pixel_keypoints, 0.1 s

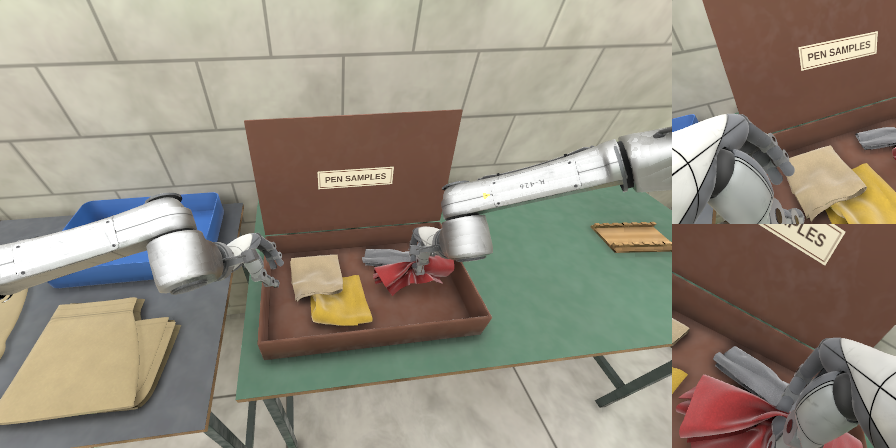R 199 100 757, -10 72 68, -2 -69 73, 0, tips 17 37 123, 20 53 123, 7 49 68, -11 46 60. L -132 103 639, 44 62 66, 12 68 -72, 35, tips 14 -25 134, 25 -76 135, 7 -76 135, -11 -44 72. Base. Camera 1509, 0 -73 -69

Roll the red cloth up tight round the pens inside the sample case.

R591501510576557508575548508t502517493i503486492m500500501r500500500 L402522500t500500500i501500500r500500499 B500500500
